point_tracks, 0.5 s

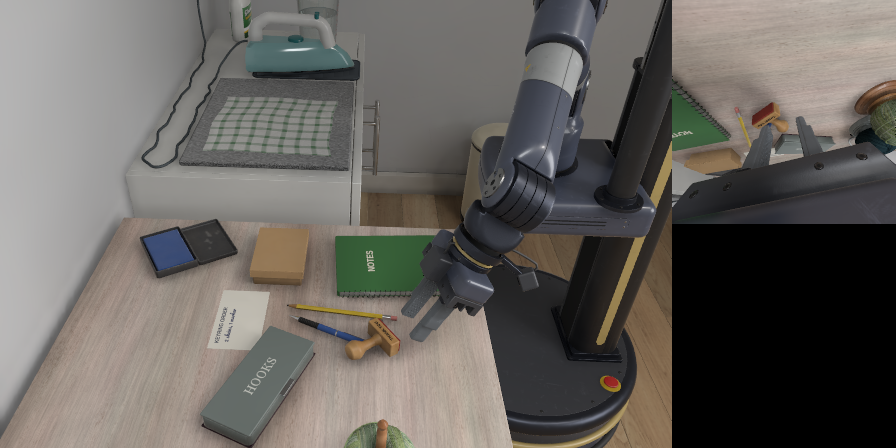R 110 133 850, -50 75 44, 16 58 -80, 36. Camera 1434, 1 -81 -59
0: (466.6, 256.9, 0.797)
1: (409.6, 305.6, 0.872)
2: (420.4, 334.3, 0.828)

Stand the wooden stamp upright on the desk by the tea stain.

0: (408.0, 252.2, 0.792)
1: (374.3, 309.0, 0.874)
2: (391.2, 336.3, 0.832)
